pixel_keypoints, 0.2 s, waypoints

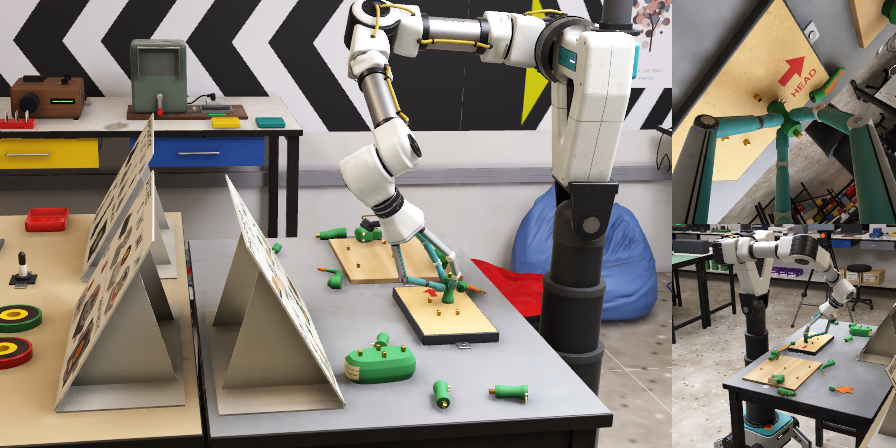R 208 115 1879, 54 71 46, 74 -65 14, 11, tips 0 -7 196, 13 6 198, -13 5 198. Base. Camera 709, 3 -96 -29

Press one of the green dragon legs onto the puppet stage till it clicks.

R576524500601599500614579501t500496500i502502500m497502501 B500500500
